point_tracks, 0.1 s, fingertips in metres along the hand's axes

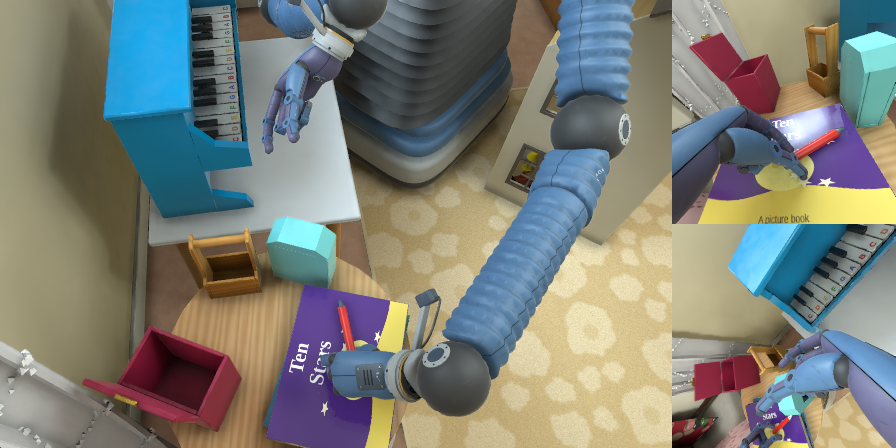R -81 -127 779, -21 94 -27, -59 10 80, 37, tips 15 4 143, 15 78 143, 6 34 80, -8 32 70. L 27 208 827, -6 12 99, 99 -13 8, 13, tips 17 -18 145, 16 -56 140, 6 -36 78, -9 -32 67. Camera 1301, 1 -51 -86
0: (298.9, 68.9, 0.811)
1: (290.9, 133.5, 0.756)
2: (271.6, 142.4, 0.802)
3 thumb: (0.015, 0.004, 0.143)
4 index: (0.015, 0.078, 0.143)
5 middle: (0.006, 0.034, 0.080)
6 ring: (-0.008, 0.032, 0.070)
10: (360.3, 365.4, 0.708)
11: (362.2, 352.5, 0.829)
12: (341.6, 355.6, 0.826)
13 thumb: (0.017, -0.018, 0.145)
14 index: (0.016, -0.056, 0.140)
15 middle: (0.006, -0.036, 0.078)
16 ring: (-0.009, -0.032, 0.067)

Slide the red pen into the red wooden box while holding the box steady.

0: (298.9, 69.2, 0.810)
1: (290.8, 133.9, 0.755)
2: (271.6, 142.7, 0.801)
3 thumb: (0.014, 0.004, 0.143)
10: (359.6, 365.3, 0.712)
11: (361.7, 352.4, 0.832)
12: (340.6, 355.6, 0.829)
13 thumb: (0.015, -0.017, 0.144)
14 index: (0.015, -0.065, 0.142)
15 middle: (0.006, -0.035, 0.079)
16 ring: (-0.009, -0.032, 0.071)
